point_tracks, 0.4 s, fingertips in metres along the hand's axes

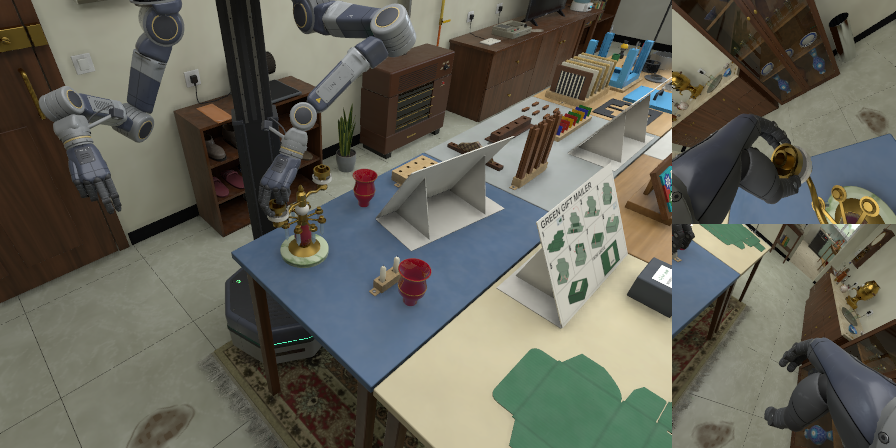R -546 -58 1052, 1 79 62, 56 51 -66, 60, tips 15 9 124, 24 84 125, 6 84 125, -10 40 66, -21 39 59. L -155 -50 1140, 1 78 62, 56 -52 64, 42, tips 16 -19 124, 24 -76 126, 6 -76 125, -9 -40 58, -21 -40 53. Base. Camera 917, 0 -78 -63
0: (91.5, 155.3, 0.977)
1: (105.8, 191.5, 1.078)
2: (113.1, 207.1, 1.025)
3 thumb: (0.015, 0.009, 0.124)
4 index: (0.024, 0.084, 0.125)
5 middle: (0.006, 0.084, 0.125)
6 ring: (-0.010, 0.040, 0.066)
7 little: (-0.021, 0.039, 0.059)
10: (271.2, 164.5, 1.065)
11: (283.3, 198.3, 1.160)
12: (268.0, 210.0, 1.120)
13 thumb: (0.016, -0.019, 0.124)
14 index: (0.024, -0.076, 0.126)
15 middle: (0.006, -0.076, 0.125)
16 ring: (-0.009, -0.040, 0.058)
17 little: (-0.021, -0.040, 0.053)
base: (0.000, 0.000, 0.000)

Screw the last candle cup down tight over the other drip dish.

0: (91.4, 155.0, 0.977)
1: (105.7, 191.2, 1.078)
2: (113.0, 206.8, 1.025)
4 index: (0.023, 0.084, 0.125)
5 middle: (0.006, 0.085, 0.125)
6 ring: (-0.010, 0.041, 0.065)
10: (271.5, 164.7, 1.064)
11: (283.5, 201.2, 1.150)
12: (268.2, 207.8, 1.127)
13 thumb: (0.014, -0.032, 0.122)
14 index: (0.023, -0.066, 0.124)
15 middle: (0.006, -0.067, 0.123)
16 ring: (-0.010, -0.042, 0.057)
17 little: (-0.021, -0.041, 0.052)
